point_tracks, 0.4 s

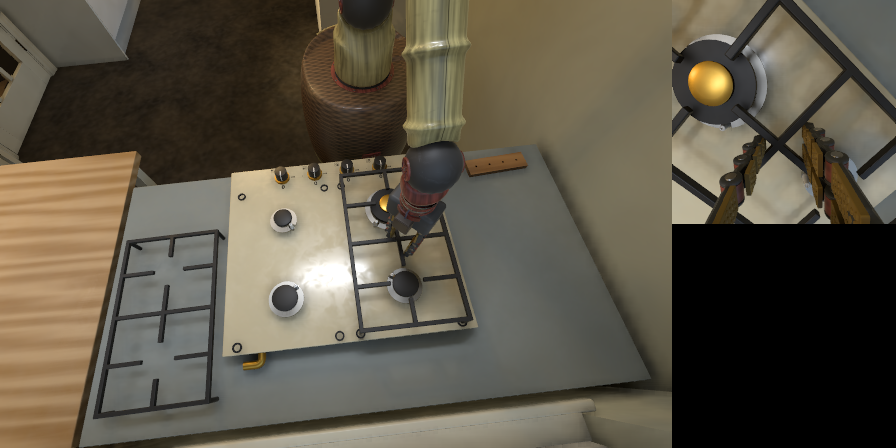R 149 34 685, 4 43 90, 78 56 -29, 42. Base. Camera 747, -4 -42 -91
0: (410.6, 213.9, 0.577)
1: (389.1, 230.0, 0.694)
2: (412.2, 245.7, 0.676)
base: (0.000, 0.000, 0.000)

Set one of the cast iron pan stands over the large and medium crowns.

0: (410.5, 214.2, 0.578)
1: (386.2, 228.3, 0.698)
2: (415.2, 248.1, 0.675)
